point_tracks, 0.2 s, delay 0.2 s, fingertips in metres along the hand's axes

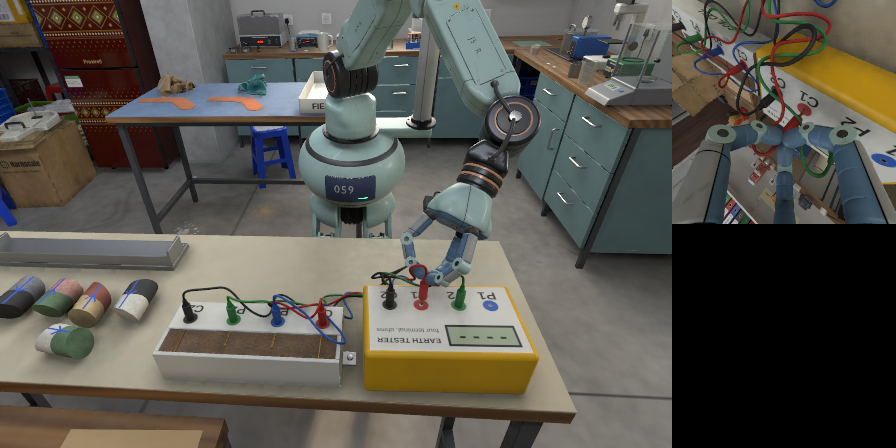R 129 83 559, -48 88 -1, 87 47 -15, 2, tips 0 -10 133, 6 3 131, -9 6 133. Base. Camera 516, -3 -83 -56
0: (463.6, 207.3, 0.559)
1: (417.0, 276.4, 0.560)
2: (431.0, 284.0, 0.557)
3 thumb: (0.000, -0.010, 0.133)
4 index: (0.006, 0.003, 0.131)
5 middle: (-0.009, 0.006, 0.133)
base: (0.000, 0.000, 0.000)

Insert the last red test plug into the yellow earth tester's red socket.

0: (463.2, 209.7, 0.562)
1: (417.5, 278.8, 0.562)
2: (429.9, 285.7, 0.559)
3 thumb: (0.000, -0.007, 0.132)
4 index: (0.005, 0.003, 0.130)
5 middle: (-0.005, 0.003, 0.130)
